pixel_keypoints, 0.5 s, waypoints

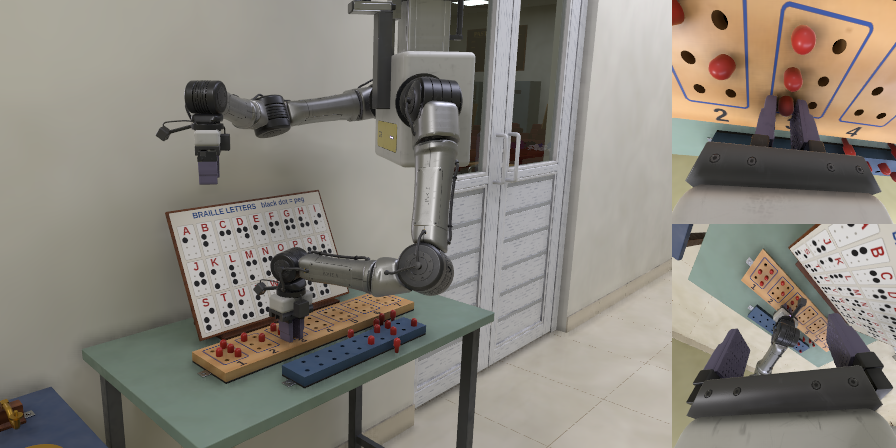R -285 -109 1301, -1 97 22, -15 -22 96, 94. L -107 264 1388, -1 98 22, 73 -15 67, 20. Base. Camera 581, 1 -98 -22

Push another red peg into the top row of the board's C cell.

R371346500 L455576496463644498448651494 B500500500
